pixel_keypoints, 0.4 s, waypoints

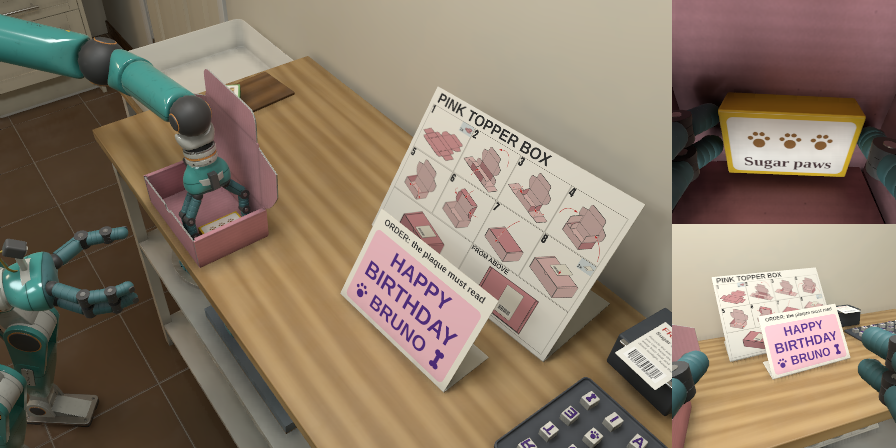R -299 54 906, 95 -21 21, 30 67 -68, 100, tips 0 -59 146, 12 58 147, -12 58 147. L -226 3 1275, 12 82 55, 82 -40 41, 89, tips 0 57 145, 12 -49 147, -12 -49 147. Base. Camera 912, 0 -72 -69

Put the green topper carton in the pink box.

R195587500282511502289607498t500499500i500499500m500500500 L358371458400436466348476457t500500500i500494500m500494500 B500500500
